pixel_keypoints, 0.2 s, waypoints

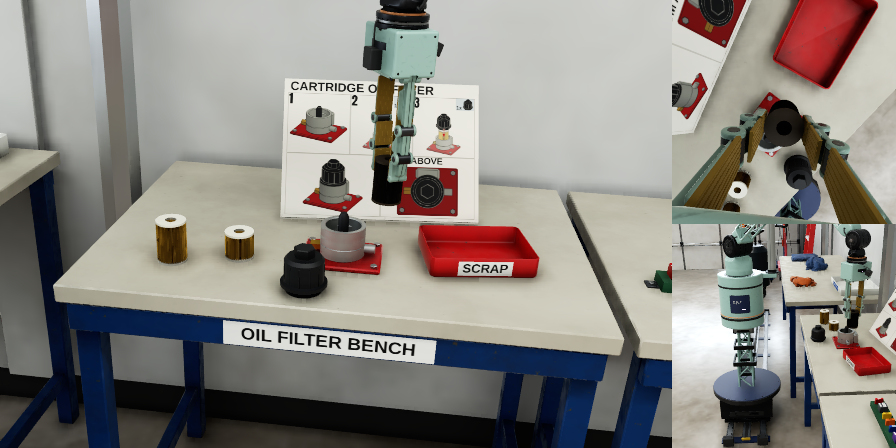R 96 -111 1341, -6 92 39, 39 38 -84, 53. Base. Camera 618, 4 -92 -40

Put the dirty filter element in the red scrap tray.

R589316505575404503591421508 B500500500
